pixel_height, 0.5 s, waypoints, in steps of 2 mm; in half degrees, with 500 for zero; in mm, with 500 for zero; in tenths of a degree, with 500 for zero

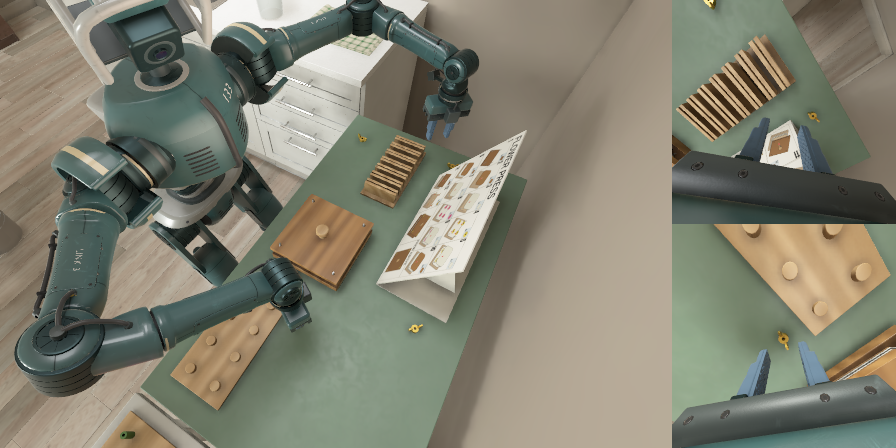R -103 768 230, 0 100 0, -49 0 87, 40. L 283 695 724, -1 100 0, 98 1 18, 40. Base. Camera 1680, -1 85 52, 100 1 0

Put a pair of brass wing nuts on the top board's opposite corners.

R294317444500521500500 L460132489501437500500
